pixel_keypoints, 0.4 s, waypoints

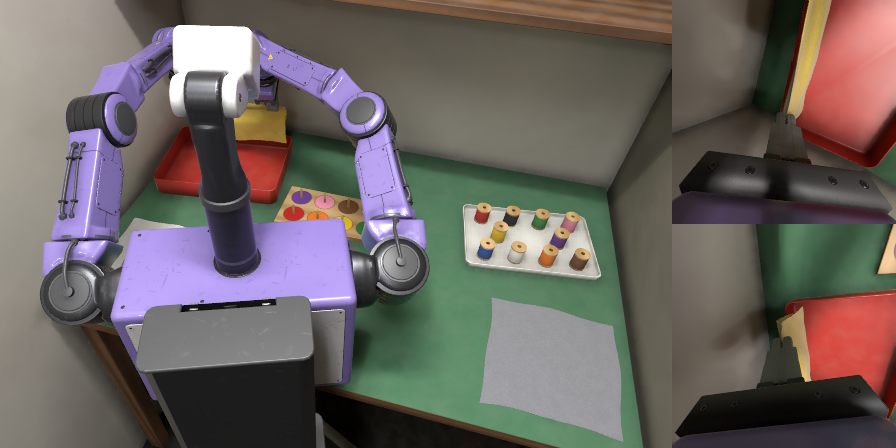R -162 -304 1311, 3 33 94, -10 94 -33, 2. L -347 -321 1323, 4 34 94, -10 94 -33, 2. Base. Camera 1699, 2 -70 -71

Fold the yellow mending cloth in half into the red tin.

R422296528431325527429340527 L347286531361327531362320528 B500500500
